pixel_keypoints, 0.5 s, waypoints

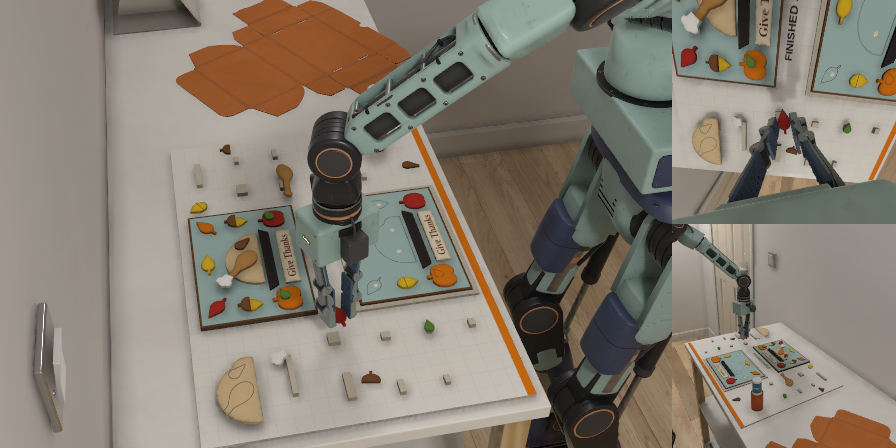R 3 118 1303, 1 76 65, 84 -36 41, 21. Base. Camera 1018, -1 -75 -66

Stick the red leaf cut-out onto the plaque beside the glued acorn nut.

R519494526519601522518575528 B500500500
